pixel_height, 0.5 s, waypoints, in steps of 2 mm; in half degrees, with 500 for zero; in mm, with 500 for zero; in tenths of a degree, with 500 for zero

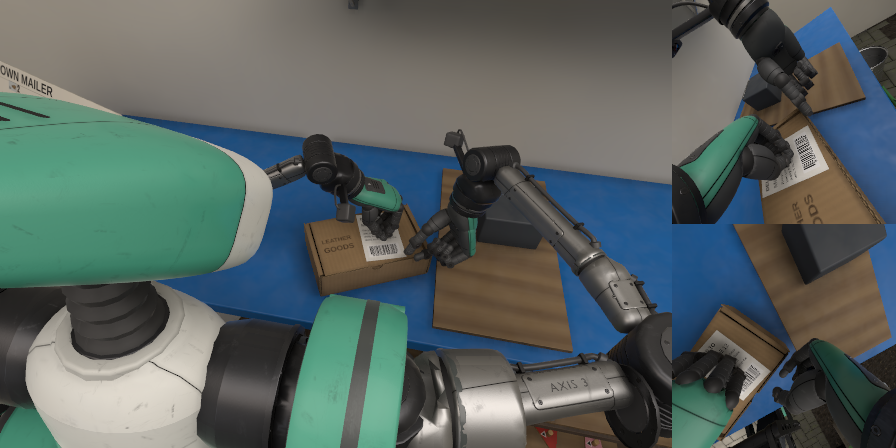R 144 619 486, -74 65 -17, 63 76 15, 7, tips 15 31 124, 15 63 125, 7 43 74, -10 40 66, -21 39 59. L 85 636 545, 3 100 1, -98 3 -21, 0, tips 14 -46 122, 21 -51 124, 3 -48 124, -13 -51 122, -28 -53 109. Base. Camera 1513, 0 74 67, 100 0 0

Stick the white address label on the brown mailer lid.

R457249457503491493536t500474500i499525500m500500499r500500499l499500500 L384240446499500503500t503483491i499511495m501503499r500499500l500500500 B500500500
